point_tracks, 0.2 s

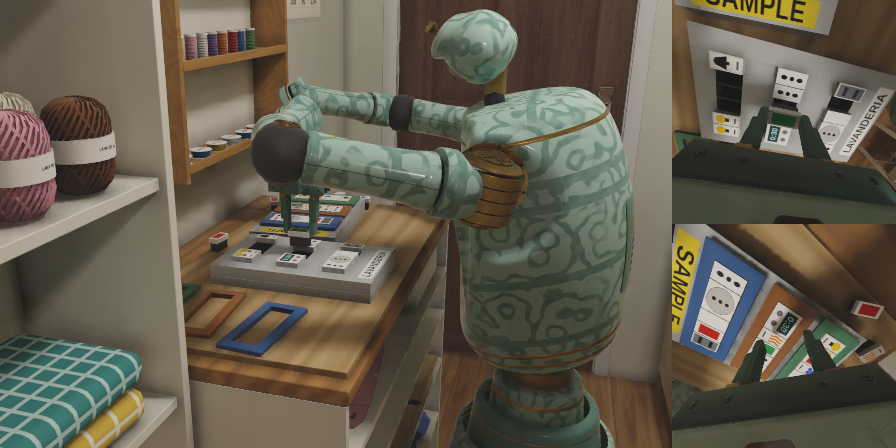R -84 -86 1642, 1 95 30, -53 -25 81, 53. L -69 6 1358, 0 95 31, 95 9 -29, 43. Base. Camera 532, 0 -95 -31
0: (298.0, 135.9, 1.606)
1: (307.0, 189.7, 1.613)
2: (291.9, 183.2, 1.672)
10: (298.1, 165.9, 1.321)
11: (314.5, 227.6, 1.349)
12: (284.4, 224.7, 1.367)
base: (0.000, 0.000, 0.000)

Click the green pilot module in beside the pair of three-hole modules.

0: (298.0, 135.9, 1.606)
1: (307.0, 189.7, 1.613)
2: (292.0, 183.2, 1.672)
10: (298.4, 167.2, 1.322)
11: (312.5, 228.6, 1.351)
12: (287.0, 226.1, 1.367)
